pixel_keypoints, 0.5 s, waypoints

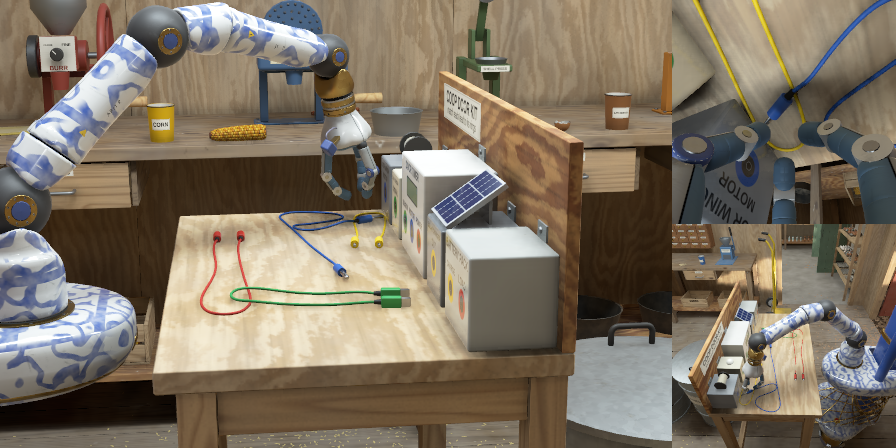R 40 -63 2023, 21 91 37, -65 -15 75, 26, tips 0 -21 147, 18 11 146, -18 11 146. Base. Camera 474, -1 -97 -23

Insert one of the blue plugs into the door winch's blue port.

R509386503532481501513474504t500498500i501500500m499500500 B500500500
